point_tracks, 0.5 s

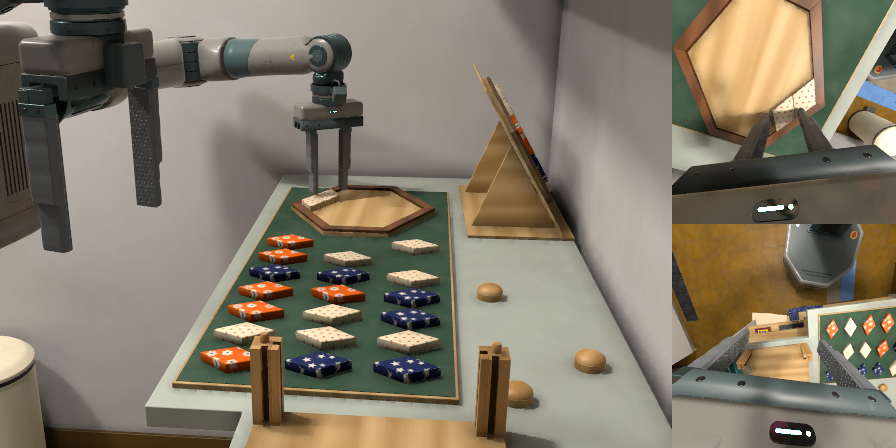R -215 -10 762, 0 95 32, 37 -30 88, 128. L -15 -78 1623, 0 95 32, -92 12 -37, 52. Base. Camera 500, 0 -95 -32
0: (93.3, 84.6, 0.723)
1: (52.3, 237.9, 0.696)
2: (150.1, 191.8, 0.827)
10: (327.5, 124.7, 1.584)
11: (310.7, 185.8, 1.610)
12: (344.0, 182.0, 1.636)
base: (0.000, 0.000, 0.000)

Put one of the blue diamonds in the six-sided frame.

0: (93.0, 84.5, 0.723)
1: (52.0, 237.9, 0.696)
2: (149.8, 191.8, 0.827)
10: (329.6, 128.4, 1.509)
11: (310.8, 190.8, 1.545)
12: (348.5, 190.1, 1.550)
